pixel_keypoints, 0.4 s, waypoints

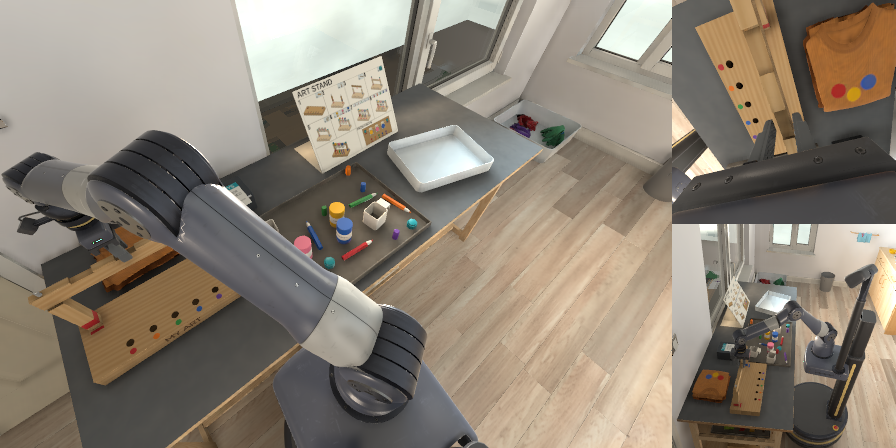R -482 61 657, 0 60 80, -62 -62 47, 26. Base. Camera 784, 0 -60 -80

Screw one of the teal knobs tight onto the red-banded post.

R261459449302529449293501465 B500500500
